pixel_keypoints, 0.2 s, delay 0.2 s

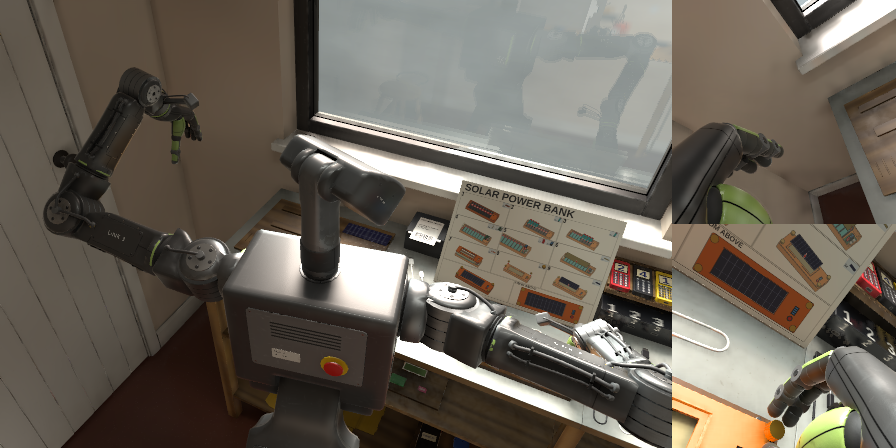R 556 318 1165, -1 77 63, 56 -52 64, 20, tips 15 30 124, 24 64 125, 7 64 125, -10 39 64, -21 39 58. L -369 -189 1215, -2 79 62, -24 60 -77, 96, tips 15 12 123, 21 -106 124, 4 -106 125, -13 -107 122, -28 -104 102. Base. Camera 1006, 3 -79 -62

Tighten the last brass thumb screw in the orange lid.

R749650500732710497732685504t500500500i500500500m500500500r500501502l500500500 L342316500 B500500500
